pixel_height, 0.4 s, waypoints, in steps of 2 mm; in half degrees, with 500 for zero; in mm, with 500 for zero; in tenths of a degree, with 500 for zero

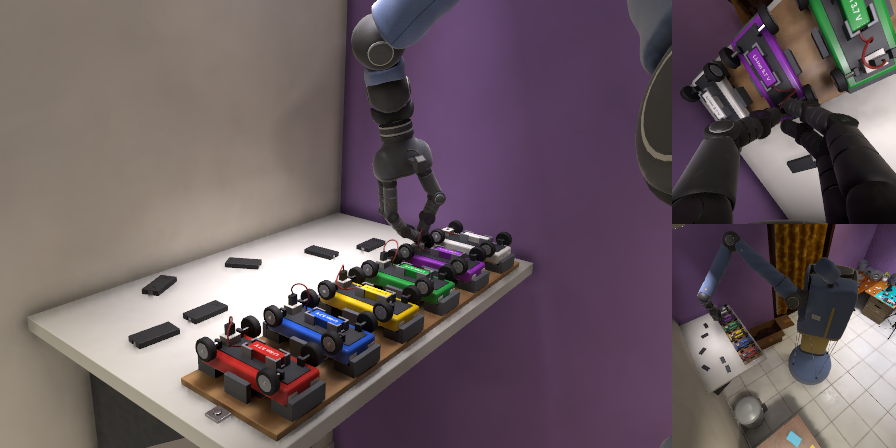R 161 339 1039, 25 97 4, -93 26 -27, 0, tips 0 -15 176, 15 9 177, -15 6 177. Base. Camera 1231, 1 31 95, 100 -3 0

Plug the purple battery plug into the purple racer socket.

R414229444500499501500t500506499i500499499m500501500 B500500500
